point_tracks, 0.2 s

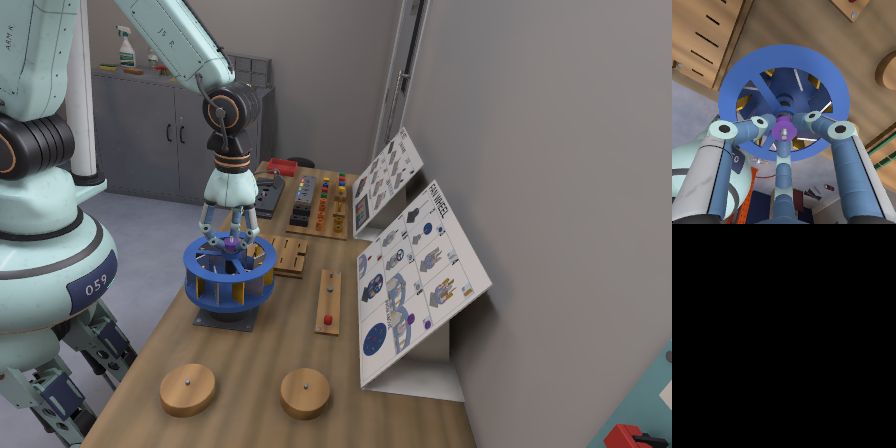R -201 32 719, -14 87 47, 2 47 -88, 23, tips 0 -19 146, 17 9 146, -18 10 146. Base. Camera 569, 14 -87 -47
0: (231.2, 182.1, 0.663)
1: (233.3, 234.1, 0.738)
2: (228.3, 245.5, 0.700)
3: (0.000, -0.019, 0.146)
4: (0.017, 0.009, 0.146)
5: (-0.018, 0.010, 0.146)
base: (0.000, 0.000, 0.000)

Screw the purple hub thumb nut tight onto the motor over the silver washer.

0: (230.8, 181.9, 0.661)
1: (235.5, 236.7, 0.728)
2: (225.8, 242.6, 0.706)
3: (0.000, -0.008, 0.141)
4: (0.000, 0.005, 0.138)
5: (-0.002, 0.001, 0.138)
